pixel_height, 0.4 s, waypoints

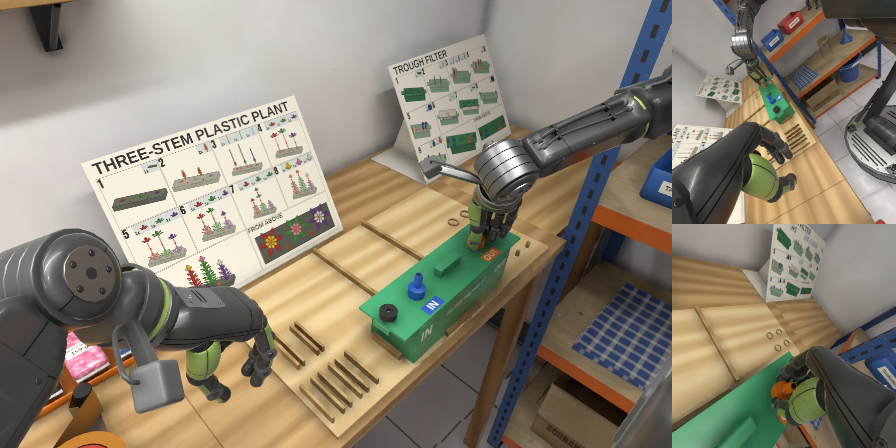R 245 500 633, -1 100 0, 35 1 94, 19, tips 15 30 124, 21 64 125, 5 64 125, -13 58 122, -27 60 109. L -101 413 285, 1 100 0, -73 0 -68, 20, tips 15 -30 124, 24 -64 126, 6 -65 126, -10 -40 66, -21 -39 60. Base. Camera 614, 0 60 80, 100 0 0

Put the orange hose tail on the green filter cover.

R475237113501550498486t502517494i499490497m500494498r500500500l500500500 L237379201500500500499t500500500i500501500m500500500r500500500l500500500 B500500500
